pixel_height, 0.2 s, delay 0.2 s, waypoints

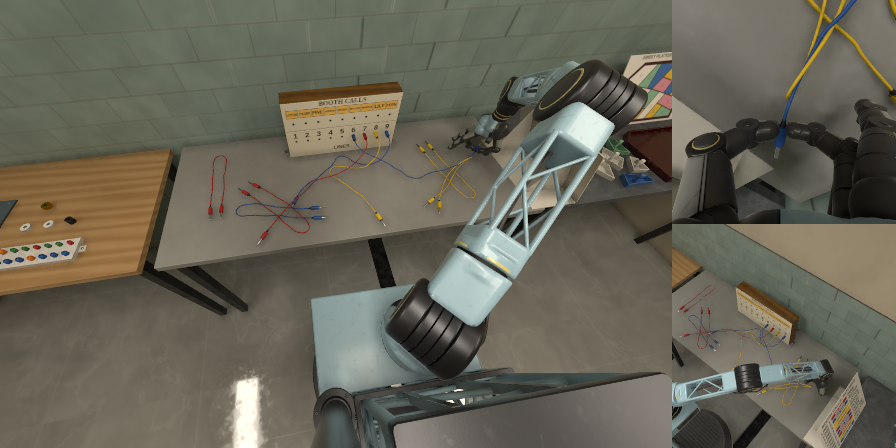R 617 736 840, -1 100 9, -86 -5 51, 7, tips 0 -18 157, 30 100 174, 0 12 159, -30 102 174. Base. Camera 781, 0 85 53, 100 0 0

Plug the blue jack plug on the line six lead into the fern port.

R477144085500500500493t500511494i500494502m500481489r500506496 B500500500
